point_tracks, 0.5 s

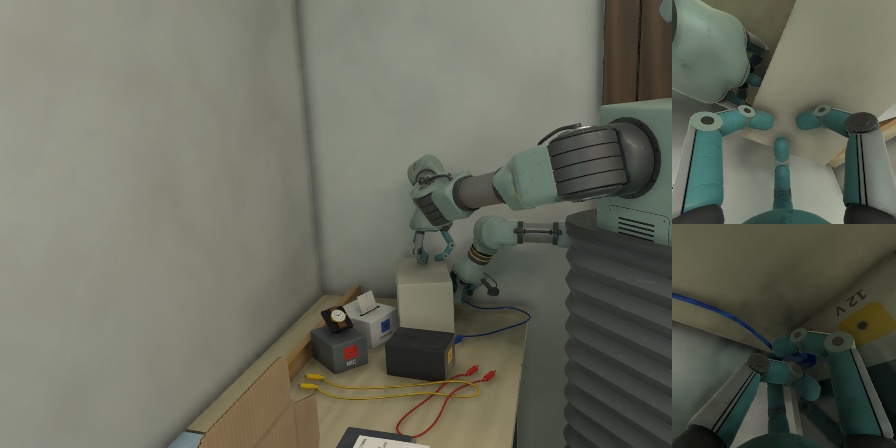R 320 204 1554, -28 79 55, -96 -26 -12, 19, tips 0 27 100, 10 -9 126, -9 -8 126. L 246 99 1525, 7 97 24, -59 23 -77, 28, tips 0 23 133, 19 -10 132, -16 -13 133. Base. Camera 625, -8 -97 -24
0: (472.2, 265.6, 1.488)
1: (460.5, 300.5, 1.556)
2: (447.0, 297.0, 1.552)
3: (0.000, 0.027, 0.100)
4: (0.010, -0.009, 0.126)
5: (-0.009, -0.008, 0.126)
10: (426.6, 216.3, 1.497)
11: (423.7, 262.9, 1.507)
12: (432.2, 257.8, 1.544)
13: (0.000, 0.023, 0.133)
14: (0.019, -0.010, 0.132)
15: (-0.016, -0.013, 0.133)
base: (0.000, 0.000, 0.000)

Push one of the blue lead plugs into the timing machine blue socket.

0: (479.5, 264.9, 1.487)
1: (470.0, 300.2, 1.555)
2: (457.2, 297.7, 1.551)
3: (0.000, 0.026, 0.098)
4: (0.009, -0.008, 0.126)
5: (-0.006, -0.007, 0.126)
10: (426.9, 219.9, 1.500)
11: (422.8, 267.4, 1.502)
12: (434.5, 260.3, 1.553)
13: (0.000, 0.027, 0.138)
14: (0.031, -0.018, 0.139)
15: (-0.022, -0.019, 0.137)
base: (0.000, 0.000, -0.001)
